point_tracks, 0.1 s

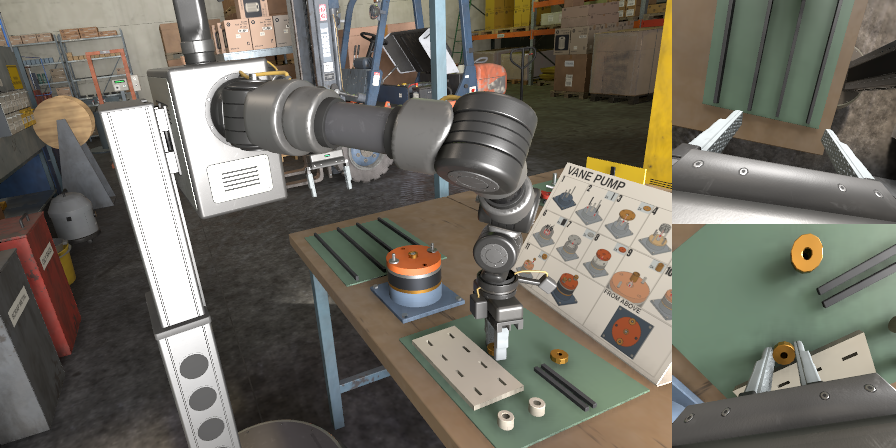R 300 231 858, 11 92 37, 9 36 -93, 28. L -14 -111 1453, 20 97 14, -92 23 -30, 110. Base. Camera 575, -11 -92 -37
0: (496.0, 290.2, 0.814)
1: (489.5, 338.1, 0.880)
2: (500.2, 353.8, 0.835)
10: (323.0, 150.9, 1.437)
11: (311.4, 192.6, 1.434)
12: (349.3, 184.1, 1.473)
base: (0.000, 0.000, 0.000)

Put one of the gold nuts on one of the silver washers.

0: (496.0, 285.6, 0.811)
1: (492.3, 338.1, 0.865)
2: (497.2, 345.0, 0.845)
10: (323.1, 150.9, 1.437)
11: (311.4, 192.6, 1.434)
12: (349.3, 184.1, 1.473)
